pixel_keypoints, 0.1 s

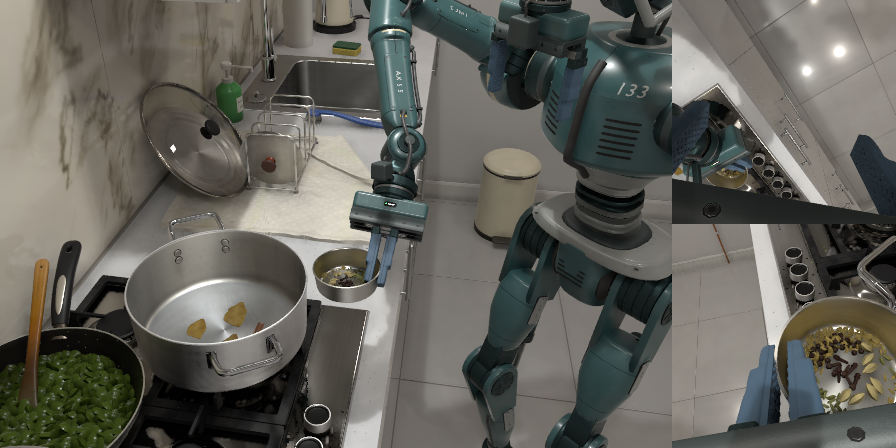R 58 77 927, -23 92 -33, -97 -19 13, 8. L 265 -176 876, 0 83 56, 57 46 -68, 110. Camera 793, 0 -83 -56

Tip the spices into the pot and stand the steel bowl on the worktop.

R527447498517561502504557503 L705176500
